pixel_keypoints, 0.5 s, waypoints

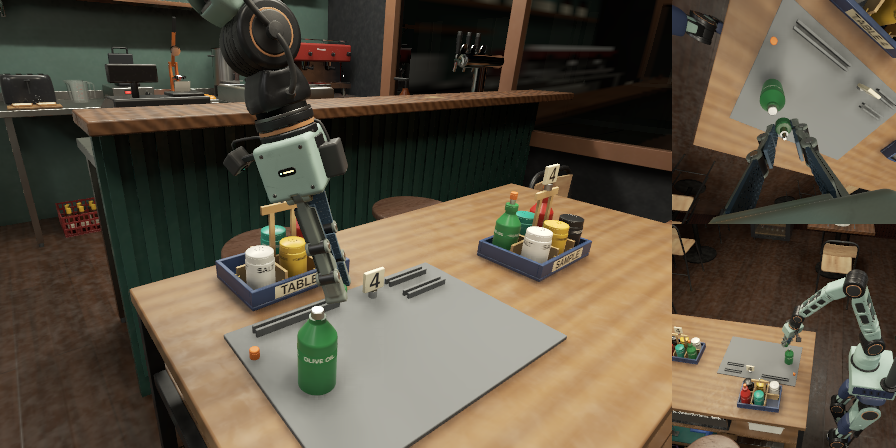R -1 67 509, 27 90 33, 14 -38 92, 26. Base. Camera 416, 2 -93 -37

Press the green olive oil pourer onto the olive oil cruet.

R450452494476599501483579480 B500500500
